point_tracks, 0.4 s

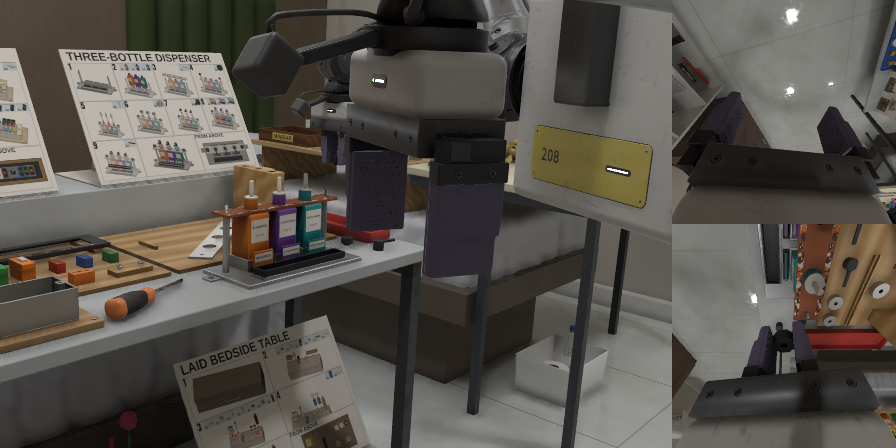R 3 -124 1428, -4 97 23, -84 -16 52, 23. L 46 3 457, -4 97 23, -38 -23 90, 94. Base. Camera 400, 4 -97 -23
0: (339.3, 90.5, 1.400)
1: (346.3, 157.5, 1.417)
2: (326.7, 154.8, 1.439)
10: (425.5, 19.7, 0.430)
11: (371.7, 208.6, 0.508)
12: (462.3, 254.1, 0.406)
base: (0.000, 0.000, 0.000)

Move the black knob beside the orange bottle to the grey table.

0: (367.5, 140.2, 1.464)
1: (368.4, 202.9, 1.485)
2: (360.5, 201.1, 1.498)
10: (425.0, 19.3, 0.430)
11: (371.3, 208.4, 0.508)
12: (461.9, 253.8, 0.406)
